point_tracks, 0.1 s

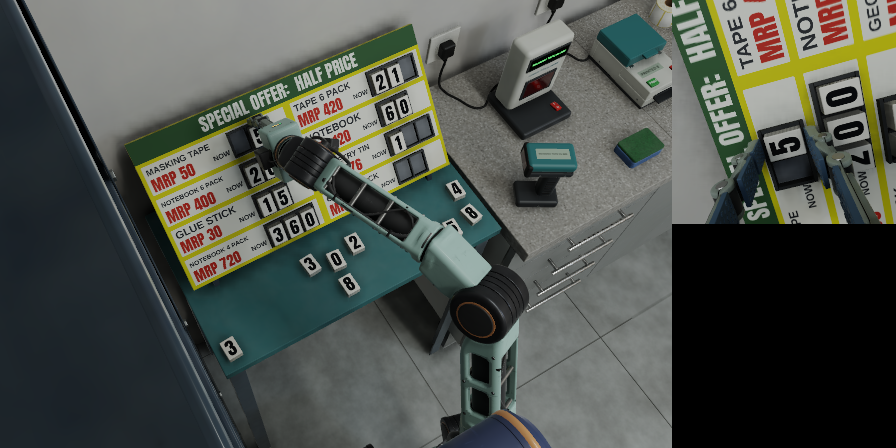R -146 -172 1344, -38 -27 88, 31 86 40, 50. Base. Camera 1334, 2 -48 -87
0: (279.3, 145.9, 1.238)
1: (254.1, 118.8, 1.330)
2: (266.6, 151.3, 1.358)
base: (0.000, 0.000, 0.000)

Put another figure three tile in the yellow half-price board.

0: (281.0, 146.9, 1.230)
1: (254.9, 118.0, 1.320)
2: (268.5, 153.5, 1.351)
